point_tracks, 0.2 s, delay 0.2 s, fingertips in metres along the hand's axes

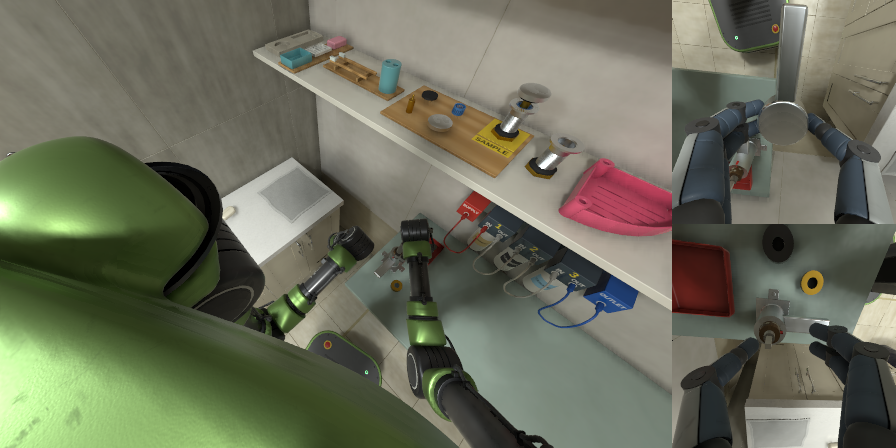R 265 102 875, -3 57 82, -58 66 -48, 55, tips 0 -37 145, 12 36 147, -12 36 147. L 18 138 840, 4 57 82, -68 -59 44, 41, tips 0 30 145, 12 -29 146, -12 -27 146. Base. Camera 976, 0 -53 -85
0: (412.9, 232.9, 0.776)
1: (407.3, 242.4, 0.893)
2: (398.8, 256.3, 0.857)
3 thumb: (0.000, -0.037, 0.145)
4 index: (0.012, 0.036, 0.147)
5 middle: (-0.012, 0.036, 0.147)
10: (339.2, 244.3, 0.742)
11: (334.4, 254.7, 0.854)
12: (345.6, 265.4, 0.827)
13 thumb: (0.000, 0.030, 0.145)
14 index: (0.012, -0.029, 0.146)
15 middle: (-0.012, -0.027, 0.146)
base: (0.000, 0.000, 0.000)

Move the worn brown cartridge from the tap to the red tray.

0: (408.3, 231.1, 0.825)
1: (403.6, 240.4, 0.942)
2: (395.5, 253.7, 0.906)
5 middle: (-0.012, 0.037, 0.147)
10: (339.2, 244.2, 0.742)
11: (335.6, 255.8, 0.851)
12: (344.2, 264.0, 0.831)
13 thumb: (0.000, 0.005, 0.138)
14 index: (0.012, -0.006, 0.138)
15 middle: (-0.012, -0.008, 0.140)
